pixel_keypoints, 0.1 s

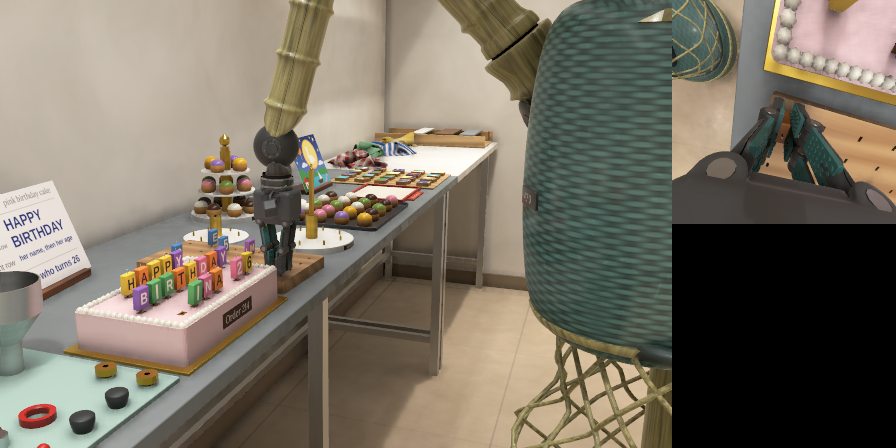R -113 76 1348, 0 97 24, -92 -9 38, 11. Base. Camera 447, 0 -97 -23

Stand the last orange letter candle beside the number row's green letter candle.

R441463499446553501437552498 B500500500
